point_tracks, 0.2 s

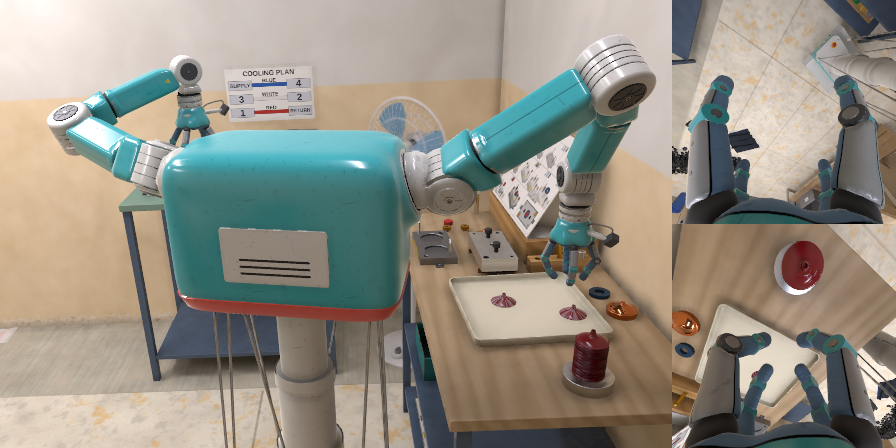R 482 104 1281, 5 93 37, -98 -4 21, 41, tips 0 -28 123, 27 0 123, 0 27 123, -27 0 123. L -351 -171 1561, 5 93 37, 98 4 -21, 126, tips 0 73 123, 73 0 123, 0 -73 123, -73 0 123. Base. Camera 796, -5 -93 -37
0: (573.0, 219.5, 1.236)
1: (583.0, 274.0, 1.274)
2: (551.9, 272.4, 1.287)
3: (0.000, -0.028, 0.123)
4: (0.027, 0.000, 0.123)
5: (0.000, 0.027, 0.123)
6: (-0.027, 0.000, 0.123)
10: (189.9, 108.0, 1.517)
11: (223.3, 155.6, 1.546)
12: (169.6, 154.9, 1.576)
13: (0.000, 0.073, 0.123)
14: (0.073, 0.000, 0.123)
15: (0.000, -0.073, 0.123)
16: (-0.073, 0.000, 0.123)
base: (0.000, 0.000, 0.000)

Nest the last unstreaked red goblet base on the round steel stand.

0: (562.6, 208.2, 1.267)
1: (576.0, 261.8, 1.304)
2: (539.0, 260.0, 1.320)
3: (0.000, -0.037, 0.123)
4: (0.037, 0.000, 0.123)
5: (0.000, 0.037, 0.123)
6: (-0.037, 0.000, 0.123)
10: (189.9, 108.0, 1.517)
11: (223.2, 155.6, 1.545)
12: (169.6, 154.9, 1.576)
